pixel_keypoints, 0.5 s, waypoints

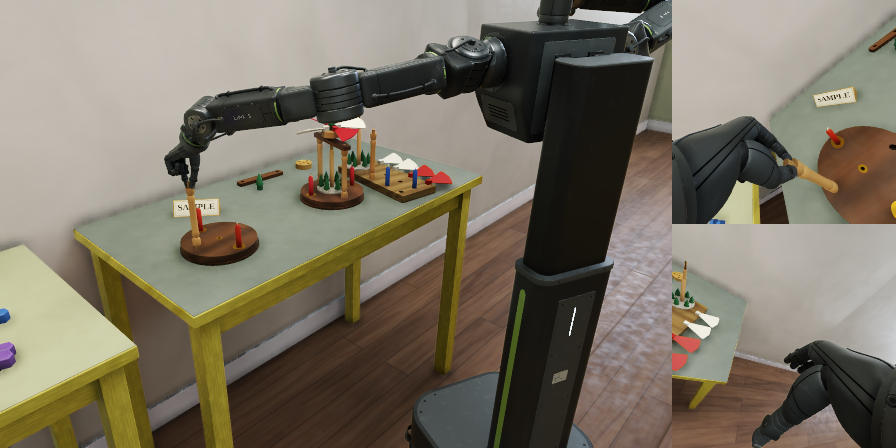R 578 -491 1607, 0 90 44, -30 -42 86, 81, tips 13 -10 103, 18 89 104, 3 90 105, -11 90 102, -24 88 86. L -344 -97 1289, 0 90 44, 80 27 -54, 0, tips 12 -31 104, 13 -49 105, 6 -37 57, -8 -35 51, -18 -34 46. Base. Camera 1521, 0 -90 -44

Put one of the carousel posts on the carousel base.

R702183500706252500685245500 L350376501358451503353447503t500494498i501507498m500500501r500500500l500500500
